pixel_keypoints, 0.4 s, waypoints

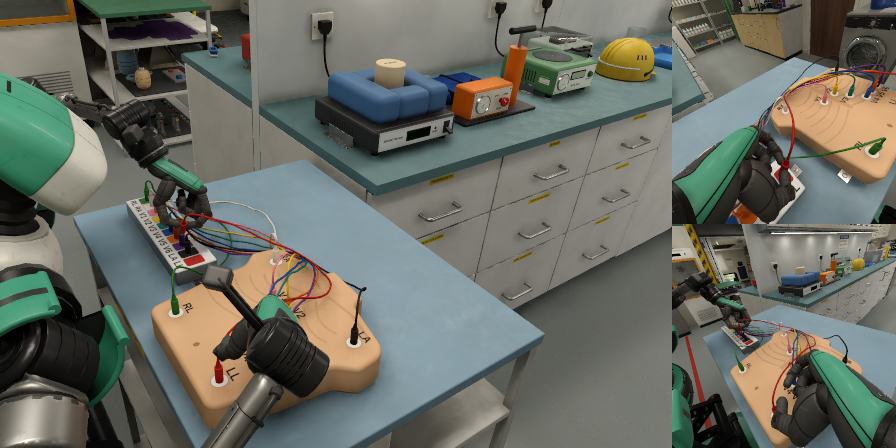R -140 152 733, -66 43 62, 42 -47 78, 6, tips 18 32 107, 18 62 108, 7 43 74, -10 41 66, -21 39 59. L -283 13 1022, -7 99 12, -96 -4 -28, 1, tips 18 -36 106, 18 -58 108, 6 -45 62, -10 -43 56, -22 -42 51. Base. Camera 1523, 5 -84 -53

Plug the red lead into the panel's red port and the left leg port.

R449624500390677503399662498t500500500i500500500m500500499r500500499l500500500 L353413523344507503353508499t501495497i501505498m500501500r500500500l500500500 B500500500
